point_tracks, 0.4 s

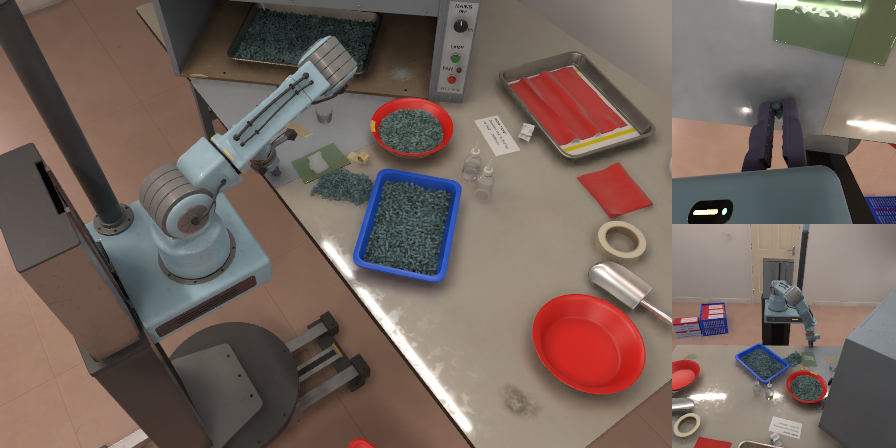R -166 -145 1629, 24 36 90, 77 49 -40, 10. Base. Camera 1228, -3 -60 -80
0: (259.3, 149.9, 1.521)
1: (270.8, 167.7, 1.635)
2: (278.9, 172.7, 1.623)
base: (0.000, 0.000, 0.000)

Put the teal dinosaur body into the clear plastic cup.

0: (259.2, 149.1, 1.518)
1: (271.1, 167.3, 1.632)
2: (278.3, 171.8, 1.621)
